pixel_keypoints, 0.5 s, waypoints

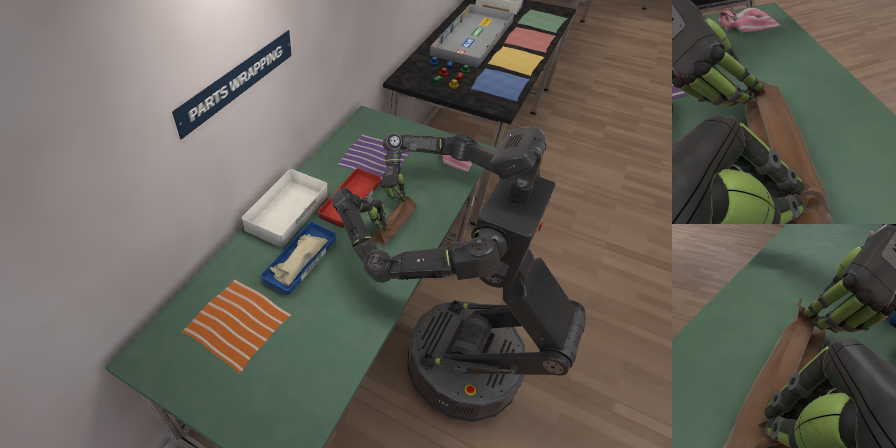R 266 -108 1929, 44 78 44, -53 62 -58, 0, tips 14 40 125, 22 51 126, 4 52 126, -13 47 121, -27 49 110. L 178 -2 1834, 45 78 43, -53 62 -58, 0, tips 16 -37 125, 23 -51 126, 4 -51 127, -13 -47 122, -27 -49 109. Base. Camera 1407, -1 -69 -73

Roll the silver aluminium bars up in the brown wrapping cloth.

R546429521562462513560466513t502521492i498489496m501494497r500500500l500500500 L525466522541505513543500513t501478492i497512495m500509496r500500500l500500500
